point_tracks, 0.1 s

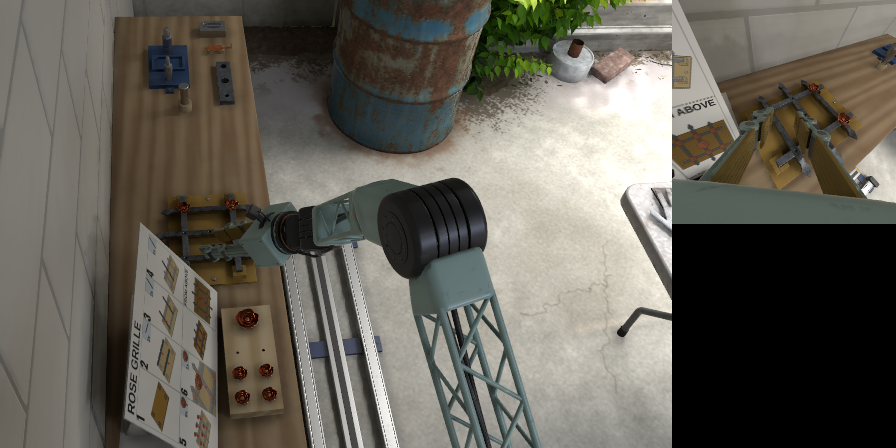R -274 43 1685, -72 10 69, 47 -66 59, 43. Base. Camera 2185, 11 -63 -77
0: (249.2, 237.2, 1.602)
1: (208.0, 251.2, 1.666)
2: (223.6, 232.6, 1.703)
base: (0.000, 0.000, 0.000)

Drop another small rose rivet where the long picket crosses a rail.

0: (260.4, 254.6, 1.575)
1: (218.3, 270.8, 1.637)
2: (232.8, 251.3, 1.675)
